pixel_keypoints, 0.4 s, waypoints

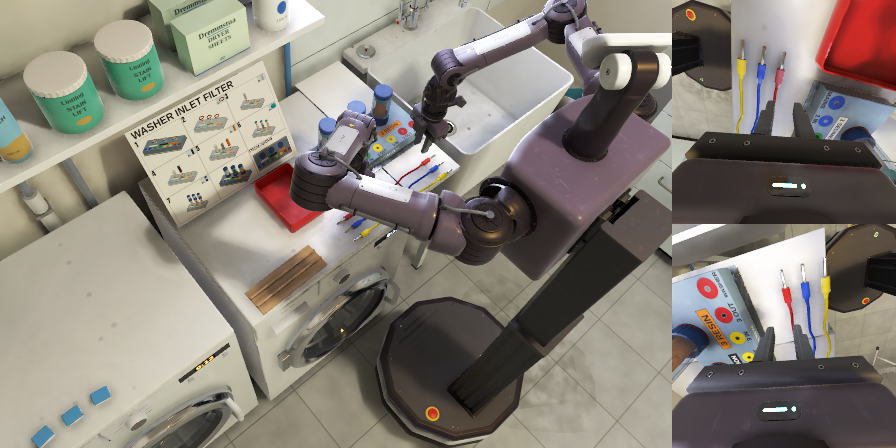R 249 -230 1575, -11 54 83, 51 75 -42, 26. L 44 -87 1478, 0 46 89, -76 -58 30, 26. Base. Camera 1320, 5 -51 -86

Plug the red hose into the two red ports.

R589365523583389527594403529 L526430537509466523520482522 B500500500
